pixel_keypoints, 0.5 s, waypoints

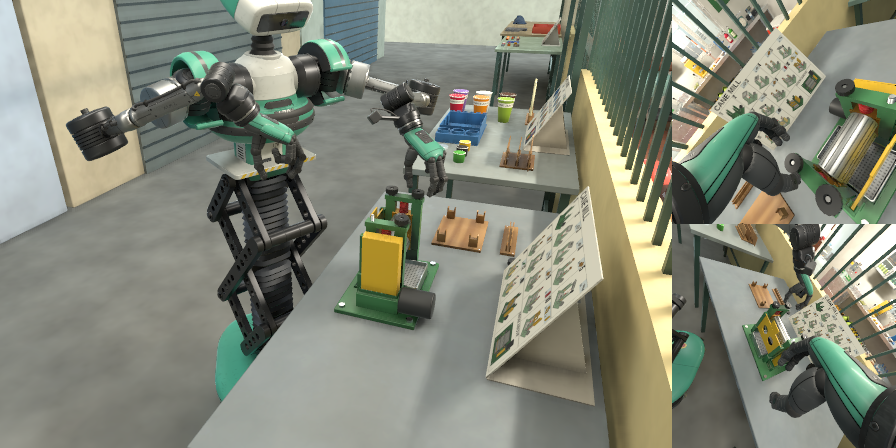R -124 -109 1063, 0 89 45, 95 -14 28, 42, tips 15 18 124, 24 76 126, 6 76 125, -10 41 66, -21 39 59. L 208 -89 1222, -1 90 44, -69 -32 65, 51, tips 15 -12 124, 24 -77 126, 6 -77 125, -10 -41 66, -21 -39 59. Base. Camera 706, -1 -90 -44

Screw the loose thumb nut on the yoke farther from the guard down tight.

R438337500425424499457419501t500500500i500500500r500500500l500500500 L584374507569444490593444525t500497500i500502499m500501500r500500500l500500500 B500500500
